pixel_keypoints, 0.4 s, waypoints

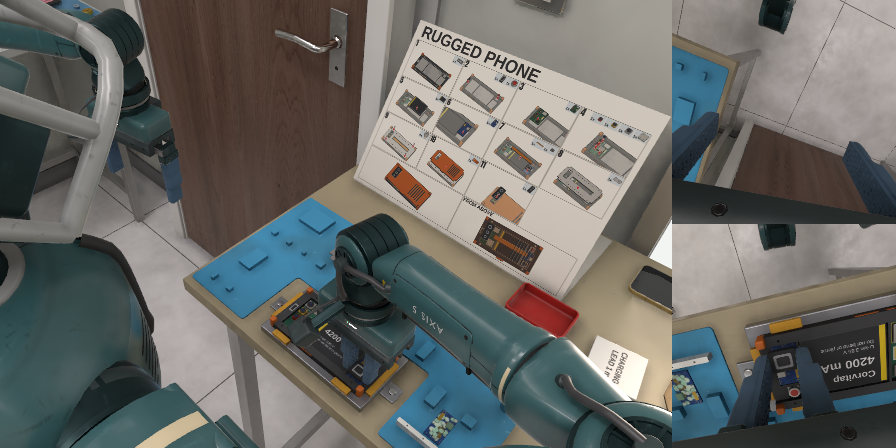R 31 179 712, -3 73 68, -74 -47 48, 22. L -279 -67 815, -4 73 68, -84 -39 37, 110. Base. Camera 1495, 3 -73 -68

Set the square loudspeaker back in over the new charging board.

R529623505534725506512698503 B500500500
